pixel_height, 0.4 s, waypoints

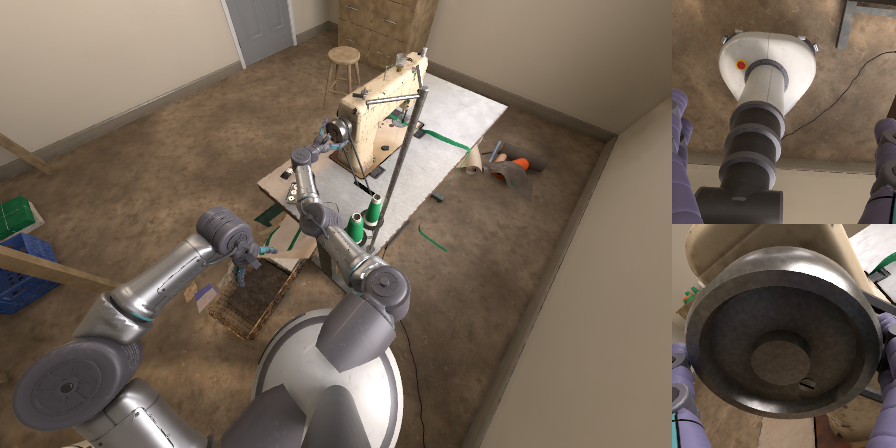R -1 499 636, 61 1 79, 68 50 -53, 83, tips 0 -51 96, 8 46 97, -8 46 97. L -179 490 169, 0 100 0, 68 0 73, 83, tips 0 50 96, 8 -49 97, -8 -49 97. Camera 707, 0 87 50, 100 0 0

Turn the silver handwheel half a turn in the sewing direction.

R335132208500500500475t500556495i500455495m500455494 L256265218
